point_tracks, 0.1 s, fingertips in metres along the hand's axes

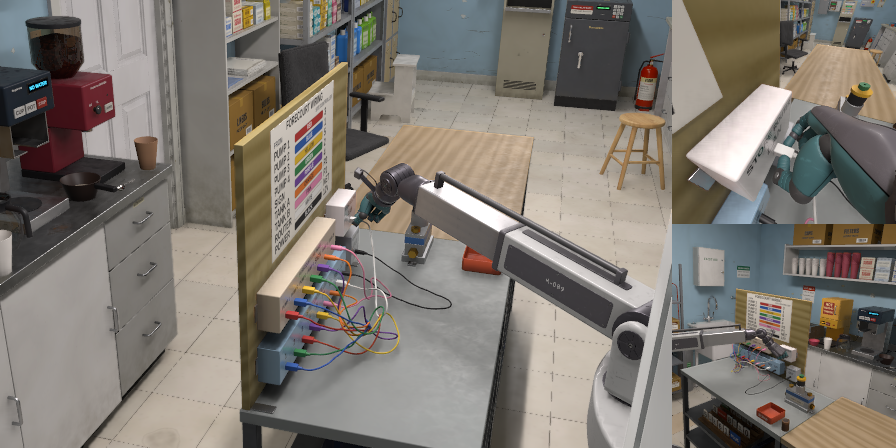R 47 -2 2130, -57 74 36, 21 -29 93, 0, tips 15 36 104, 19 60 104, 7 33 70, -8 29 63, -18 31 56. Base. Camera 1028, 2 -92 -40
0: (379.5, 188.2, 2.087)
1: (352.0, 223.3, 2.121)
2: (353.4, 221.1, 2.140)
3 thumb: (0.015, 0.036, 0.104)
4 index: (0.019, 0.060, 0.104)
5 middle: (0.007, 0.033, 0.070)
6 ring: (-0.008, 0.029, 0.063)
7 little: (-0.018, 0.031, 0.056)
base: (0.000, 0.000, 0.000)

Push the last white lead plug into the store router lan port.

0: (379.0, 188.7, 2.088)
1: (351.5, 223.8, 2.121)
2: (352.9, 221.6, 2.140)
3 thumb: (0.014, 0.035, 0.104)
5 middle: (0.007, 0.032, 0.070)
6 ring: (-0.008, 0.029, 0.064)
7 little: (-0.017, 0.031, 0.056)
